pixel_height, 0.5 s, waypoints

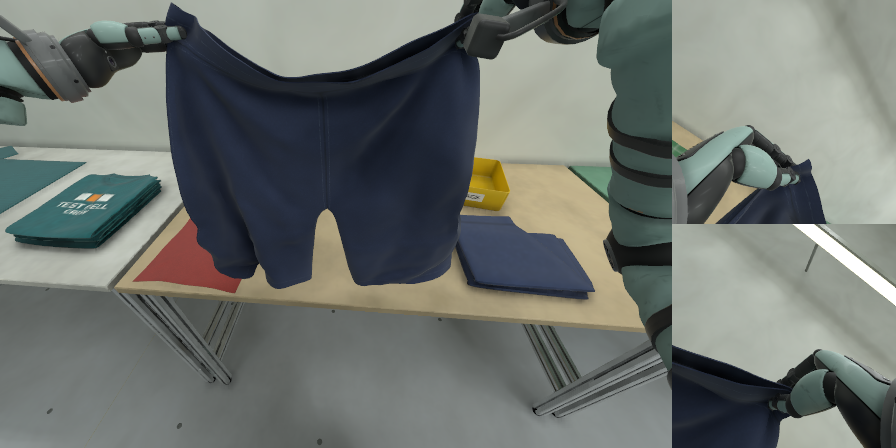R 141 29 353, -9 64 76, 0 -76 65, 0, tips 13 32 105, 19 42 105, 3 40 105. L -189 31 378, 99 -9 10, 10 0 -99, 0, tips 14 -34 106, 18 -43 106, 3 -40 105. Base. Head 5 36. Camera 551, -1 66 75, 100 1 0

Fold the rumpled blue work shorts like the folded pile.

R463029523500500500500t505536480i495475486m502490494 L176033520t504464479i497524487m502511493
